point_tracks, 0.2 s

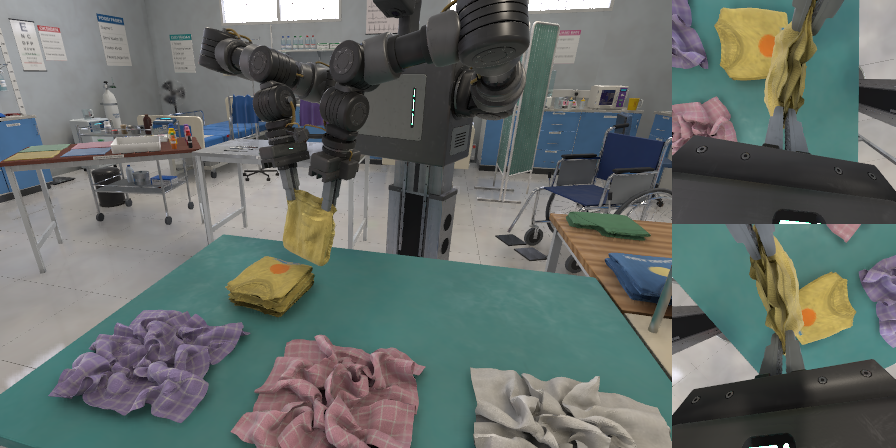R -101 -70 888, 17 95 25, -63 30 -72, 7. L -15 -43 823, -15 86 49, 63 -30 72, 5. Base. Camera 1277, 0 -93 -37
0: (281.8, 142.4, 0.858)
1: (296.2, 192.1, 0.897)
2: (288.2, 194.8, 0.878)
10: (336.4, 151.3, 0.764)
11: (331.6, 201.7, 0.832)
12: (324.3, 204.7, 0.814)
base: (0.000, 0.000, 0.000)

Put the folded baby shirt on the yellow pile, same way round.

0: (273.1, 144.6, 0.854)
1: (289.8, 192.9, 0.901)
2: (282.2, 196.5, 0.882)
10: (329.0, 152.9, 0.766)
11: (325.4, 202.0, 0.837)
12: (319.7, 205.0, 0.823)
